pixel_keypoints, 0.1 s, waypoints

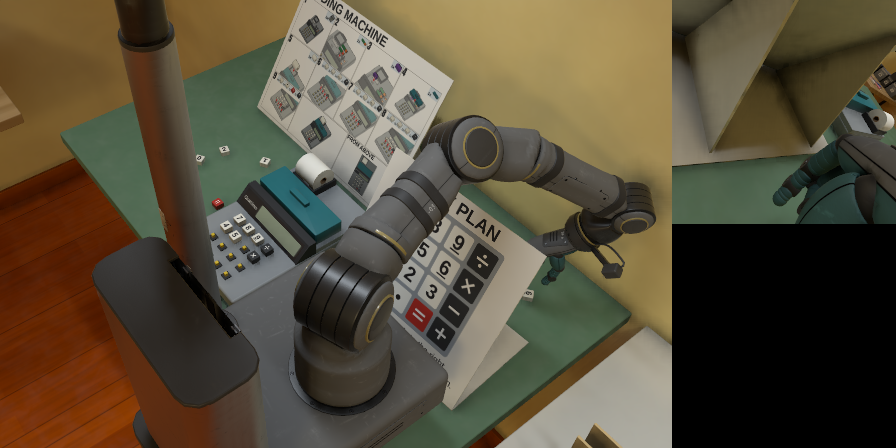R 337 91 1309, -2 67 74, -97 -19 14, 16, tips 13 19 104, 13 59 105, 5 37 62. Base. Camera 1101, 1 -66 -75

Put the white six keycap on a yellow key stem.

R711510508705581508687575507t500500500i499501500m500500499 B501499500
